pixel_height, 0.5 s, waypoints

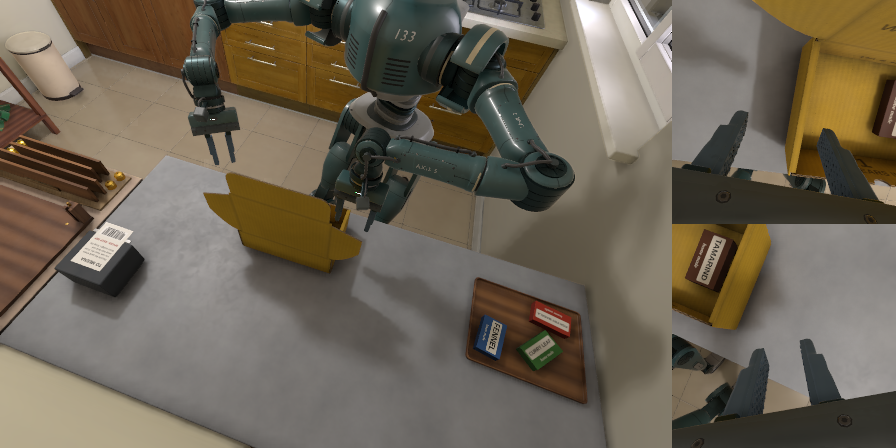R -244 616 605, 13 91 -40, -95 0 -30, 30. L 92 629 435, -7 98 -17, -93 -1 36, 65. Base. Camera 762, 7 83 56, 100 -8 0

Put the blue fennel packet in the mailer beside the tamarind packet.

R223157146 L425256129500507499500 B500500500
